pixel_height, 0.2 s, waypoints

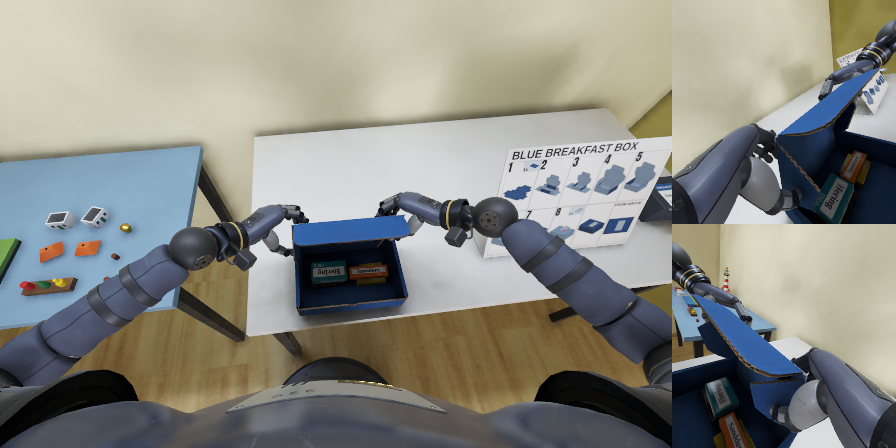R 114 557 334, -50 87 -6, -59 -29 75, 28, tips 15 24 125, 21 68 126, 4 65 126, -12 60 122, -27 61 109. L -87 557 309, 50 86 6, -40 29 -87, 51, tips 16 -13 124, 21 -79 125, 4 -79 125, -12 -80 122, -28 -82 109. Base. Head 0 58. Camera 726, 0 85 53, 100 0 0

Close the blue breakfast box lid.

R385233162500500500497t500502500i500496499m500500500r500500500l500501500 L297242163500500500498t501498500i500500500m500500500r500500500l500500500
